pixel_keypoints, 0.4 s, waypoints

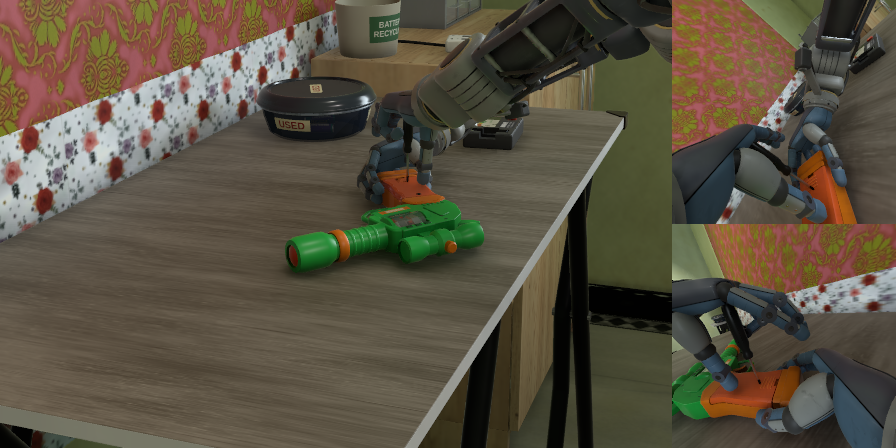R 81 -43 1418, 10 72 -69, -100 5 -9, 43, tips 12 10 104, 20 66 105, 5 66 105, -9 36 47. L 83 -89 1397, -18 74 65, 45 65 -62, 81, tips 16 9 104, 20 -90 104, 6 -90 105, -8 -33 59. Camera 446, -2 -94 -33

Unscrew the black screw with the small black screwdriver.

R550354500581446500544449500t502521497i499489498m500488497r500499500 L584274503583425501554380493t497484501i500519502m500517500r500499497
